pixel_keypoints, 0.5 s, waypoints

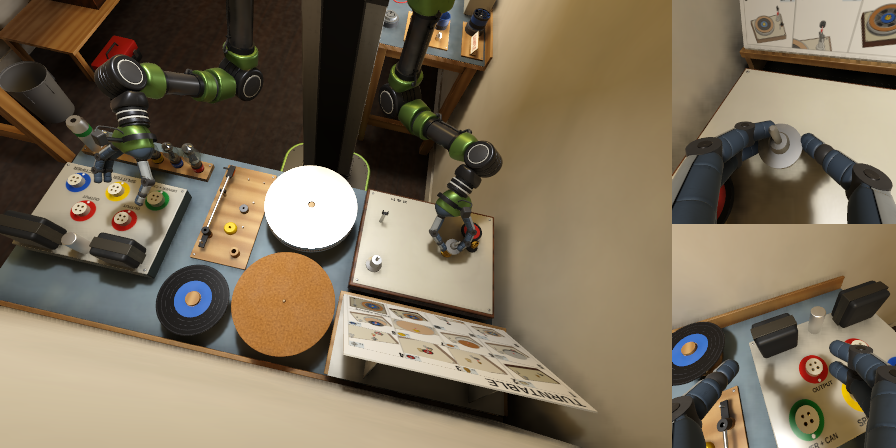R -491 -83 719, -44 85 29, -86 -49 13, 90, tips 0 -54 145, 12 53 146, -12 53 146. L 316 58 851, 10 95 31, -99 8 6, 30, tips 0 24 145, 12 -16 144, -12 -30 147. Base. Camera 889, 9 -40 -91

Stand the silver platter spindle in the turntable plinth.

R299372500306463499267427501t500500500i500500500m500500500 L613469510606532509620531510t500490497i500500500m500517496 B500500500
